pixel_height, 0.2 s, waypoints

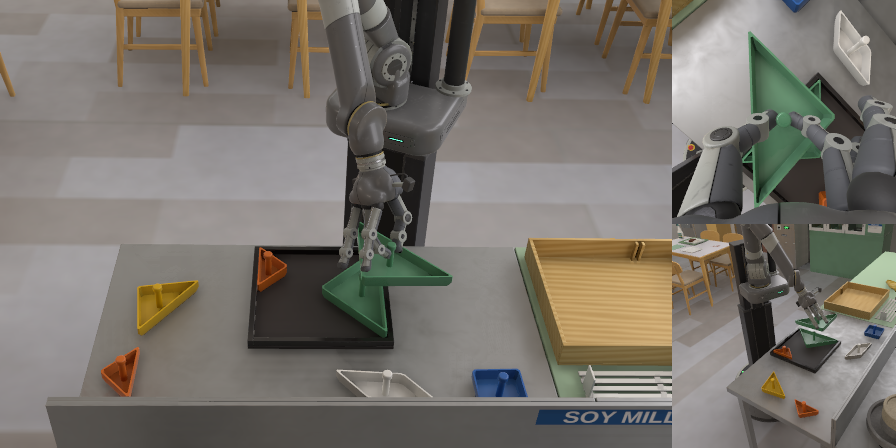R 153 1146 1371, 25 88 -40, -73 -10 -68, 10, tips 0 -19 176, 30 103 172, 0 14 178, -30 112 168. Base. Camera 1301, 2 62 78, 100 -3 0

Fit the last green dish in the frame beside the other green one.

R373240154501481500490t500505498i500500500m500494498r500501499 B500500500
